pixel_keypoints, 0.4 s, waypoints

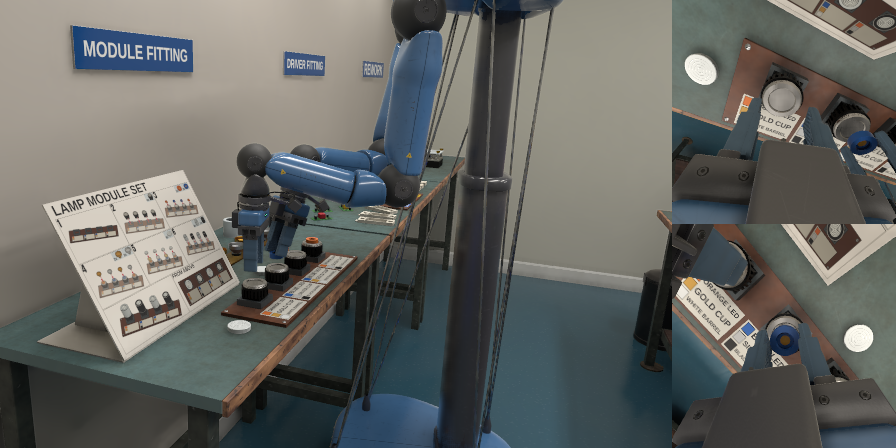R -143 60 1374, -30 95 1, -66 -22 72, 33. L -182 83 1268, -4 97 25, 9 -25 96, 49. Base. Camera 1314, 4 -97 -25

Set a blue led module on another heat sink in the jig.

R455468500445543503435536498 L418476500421548500414562500 B500500500
